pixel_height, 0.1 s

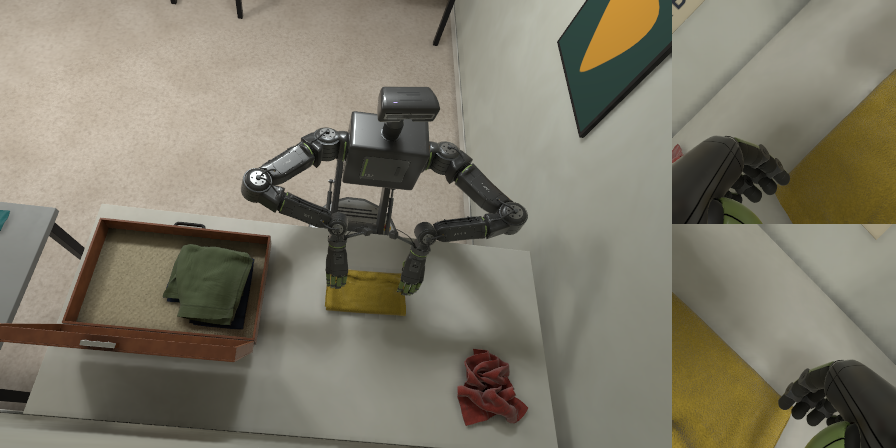R 152 1409 489, -1 100 0, 10 0 -99, 66, tips 15 6 125, 21 87 125, 4 87 125, -13 88 122, -27 90 109. L 385 1406 472, 1 100 1, 23 -1 97, 67, tips 15 -6 124, 21 -88 126, 4 -88 125, -13 -88 122, -27 -87 109. Base. Camera 1516, 9 90 44, 99 -10 0

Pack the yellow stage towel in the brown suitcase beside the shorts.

R337278080500500500500t500500500i500500500m500500500r500500500l499501500 L399283082499499500500t500499501i500500500m500500500r500500500l500500500 B500500500
